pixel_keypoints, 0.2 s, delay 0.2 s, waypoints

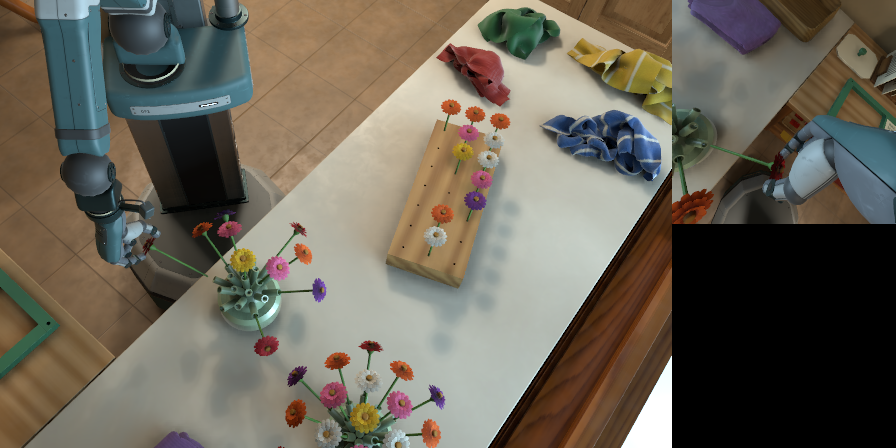R -358 41 1138, 37 9 92, -54 83 14, 23, tips 15 20 124, 15 71 125, 7 44 66. Base. Camera 1177, 3 -50 -87

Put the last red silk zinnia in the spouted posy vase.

R274533504322530505314549503t500504499i501496500m500500501 B500500500
